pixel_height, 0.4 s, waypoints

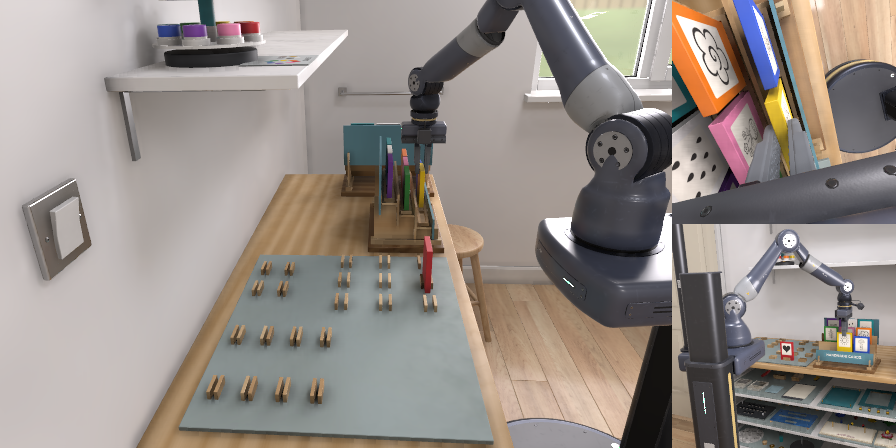R 215 408 1273, 0 100 -1, 100 0 -8, 11. Base. Camera 581, -1 40 91, 100 2 0

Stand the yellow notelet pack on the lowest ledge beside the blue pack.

R421170167500501500498 B500500500
